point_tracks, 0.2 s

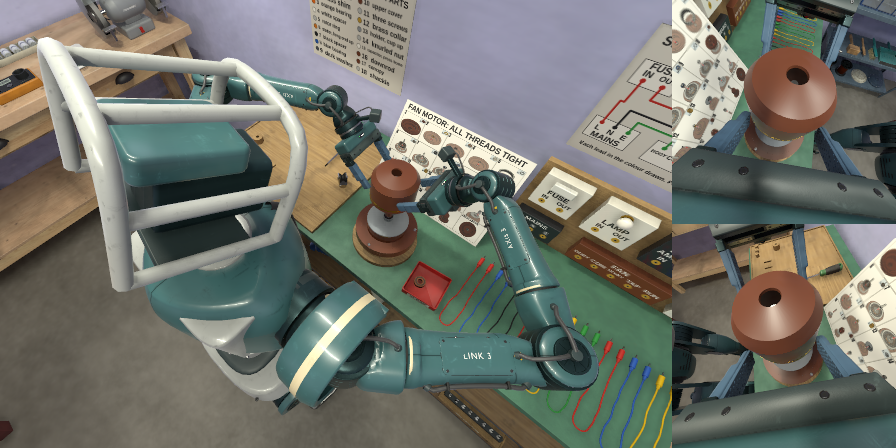R 193 -73 787, -51 -2 86, 66 -65 37, 87. L 108 -134 828, 55 76 35, -65 65 -38, 90. Base. Camera 928, -3 -52 -85
0: (453.1, 190.2, 0.684)
1: (400.4, 207.3, 0.767)
2: (424.8, 180.6, 0.807)
10: (351.9, 131.9, 0.785)
11: (363.4, 184.3, 0.807)
12: (388.9, 159.3, 0.849)
base: (0.000, 0.000, 0.000)

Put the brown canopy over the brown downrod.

0: (450.7, 192.6, 0.693)
1: (398.9, 208.6, 0.776)
2: (422.8, 182.7, 0.815)
10: (352.8, 136.2, 0.791)
11: (364.9, 187.7, 0.813)
12: (389.4, 163.3, 0.853)
